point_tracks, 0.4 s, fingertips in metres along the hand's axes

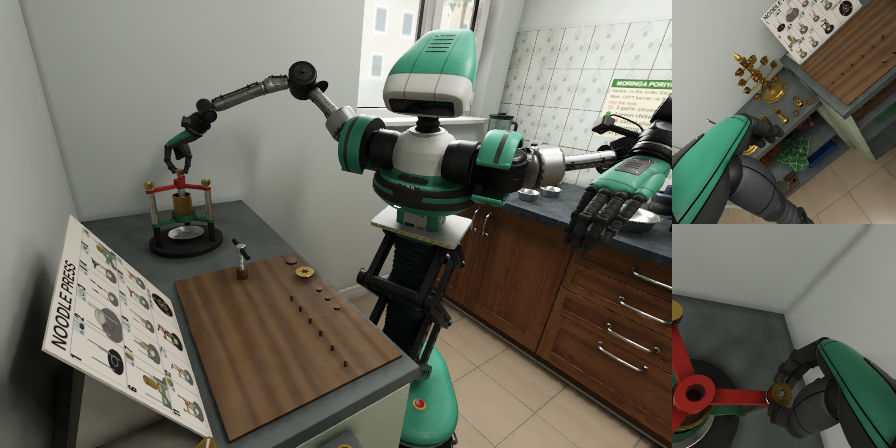R -528 -184 1139, -5 92 39, -99 -9 7, 22, tips 15 29 124, 23 65 125, 6 66 125, -10 43 56, -22 41 51. L 436 16 571, -5 92 39, 90 -12 42, 96, tips 15 12 123, 21 -106 124, 4 -106 125, -13 -107 122, -28 -104 102. Base. Camera 539, 5 -92 -39
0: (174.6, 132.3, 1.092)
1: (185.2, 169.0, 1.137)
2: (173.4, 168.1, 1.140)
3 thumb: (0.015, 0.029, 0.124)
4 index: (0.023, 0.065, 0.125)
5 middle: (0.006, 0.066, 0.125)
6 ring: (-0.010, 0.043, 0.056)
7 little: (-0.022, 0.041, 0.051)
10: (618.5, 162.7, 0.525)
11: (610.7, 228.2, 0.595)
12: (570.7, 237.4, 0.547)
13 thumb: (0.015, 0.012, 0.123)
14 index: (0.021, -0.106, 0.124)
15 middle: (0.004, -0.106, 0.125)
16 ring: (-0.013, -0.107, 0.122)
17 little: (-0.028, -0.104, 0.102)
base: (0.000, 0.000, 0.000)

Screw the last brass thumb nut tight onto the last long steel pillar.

0: (174.1, 132.5, 1.091)
1: (180.4, 169.7, 1.129)
2: (177.5, 168.0, 1.147)
3 thumb: (0.017, 0.040, 0.121)
4 index: (0.022, 0.060, 0.124)
5 middle: (0.006, 0.060, 0.123)
6 ring: (-0.011, 0.043, 0.056)
7 little: (-0.021, 0.041, 0.051)
10: (618.4, 162.6, 0.525)
11: (610.6, 228.1, 0.596)
12: (570.6, 237.2, 0.547)
